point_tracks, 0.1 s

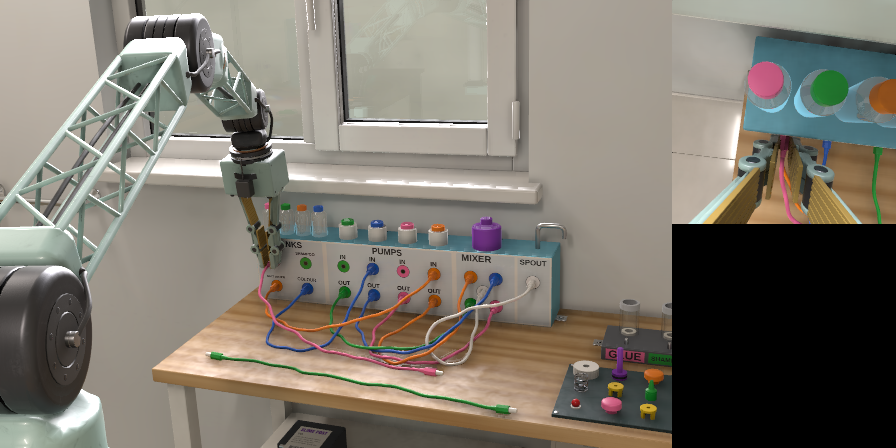R -148 72 2006, 12 90 42, 92 6 -39, 13. Camera 761, -6 -95 -29
0: (259.8, 206.1, 1.955)
1: (261.6, 254.8, 2.012)
2: (274.9, 255.9, 1.999)

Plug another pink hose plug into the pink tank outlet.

0: (261.6, 204.4, 1.963)
1: (266.7, 252.3, 2.021)
2: (274.8, 252.9, 2.013)
